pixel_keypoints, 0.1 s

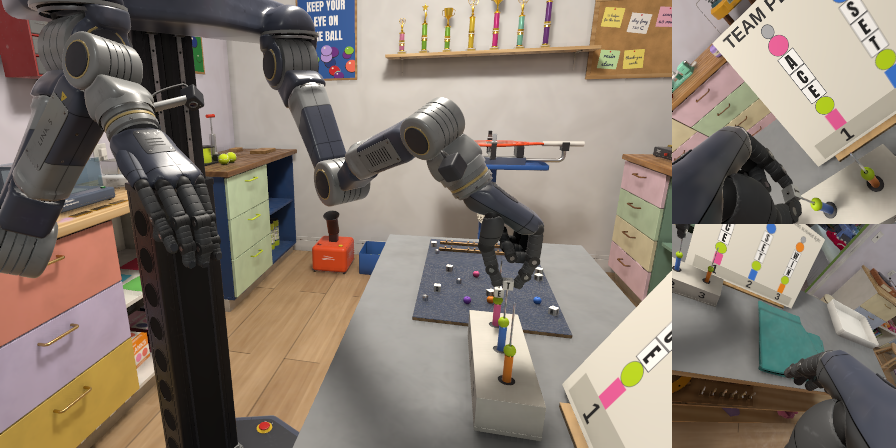R -186 22 526, 2 96 28, 75 17 -64, 96, tips 15 -12 123, 21 106 124, 4 106 125, -13 107 122, -28 104 102. L 243 77 612, 2 96 27, -97 -5 24, 3, tips 15 -34 124, 15 -60 126, 7 -44 73, -10 -40 65, -21 -39 58. Base. Camera 412, -2 -96 -28

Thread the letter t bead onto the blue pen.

R335376500324512500374540500 L677476507661596506675598508t500498499i500502499m500500500r500500501l500500500 B500500500
